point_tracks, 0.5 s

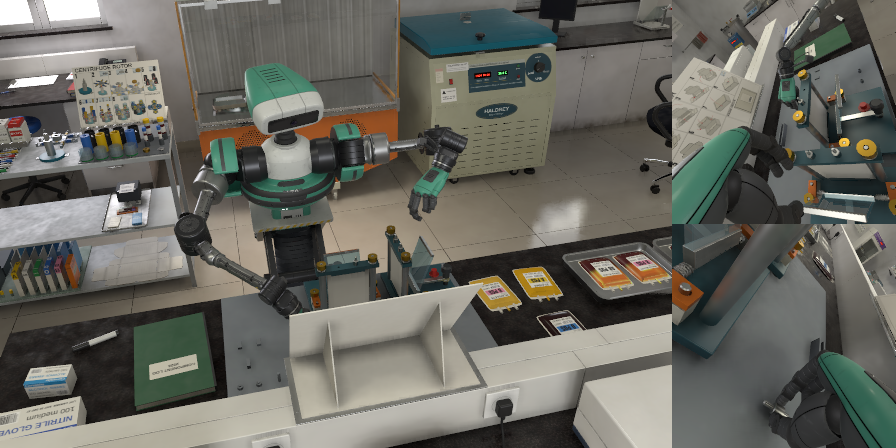R -55 345 1643, 5 93 37, 100 -7 3, 2, tips 15 35 124, 16 58 126, 6 45 63, -10 42 56, -22 42 51. L 253 -33 1699, 5 85 52, 74 -38 55, 34, tips 15 -22 124, 24 -72 125, 6 -71 125, -10 -40 66, -21 -39 59. Base. Camera 1187, -4 -85 -52
0: (312.7, 308.2, 1.599)
1: (311.6, 345.8, 1.643)
2: (319.2, 345.2, 1.643)
3: (0.015, 0.035, 0.124)
4: (0.016, 0.058, 0.126)
5: (0.006, 0.045, 0.063)
6: (-0.010, 0.042, 0.056)
7: (-0.022, 0.042, 0.051)
10: (423.2, 174.7, 1.636)
11: (428.0, 208.1, 1.714)
12: (415.7, 215.1, 1.684)
13: (0.015, -0.022, 0.124)
14: (0.024, -0.072, 0.125)
15: (0.006, -0.071, 0.125)
16: (-0.010, -0.040, 0.066)
17: (-0.021, -0.039, 0.059)
base: (0.000, 0.000, 0.000)

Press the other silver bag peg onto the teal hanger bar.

0: (312.7, 306.4, 1.611)
1: (311.9, 345.8, 1.644)
2: (319.0, 345.3, 1.645)
3: (0.017, 0.047, 0.120)
4: (0.017, 0.046, 0.122)
5: (0.006, 0.045, 0.062)
7: (-0.022, 0.042, 0.050)
10: (423.2, 174.7, 1.636)
11: (428.0, 208.1, 1.714)
12: (415.7, 215.0, 1.684)
13: (0.016, -0.021, 0.125)
16: (-0.010, -0.041, 0.065)
